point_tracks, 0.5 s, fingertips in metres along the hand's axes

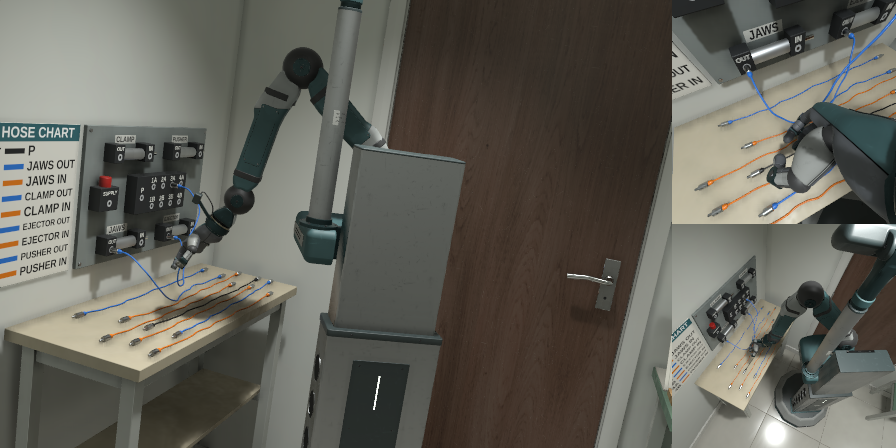R -401 112 1682, -47 75 -46, -46 23 86, 12, tips 17 28 106, 17 66 108, 6 43 74. Base. Camera 602, 15 -97 -18
0: (200.6, 231.3, 1.737)
1: (175.3, 266.8, 1.668)
2: (172.0, 269.1, 1.695)
3 thumb: (0.017, 0.028, 0.106)
4 index: (0.017, 0.066, 0.108)
5 middle: (0.006, 0.043, 0.074)
base: (0.000, 0.000, 0.000)

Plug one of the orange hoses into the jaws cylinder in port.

0: (194.4, 245.8, 1.711)
1: (174.7, 287.3, 1.652)
2: (167.7, 286.5, 1.675)
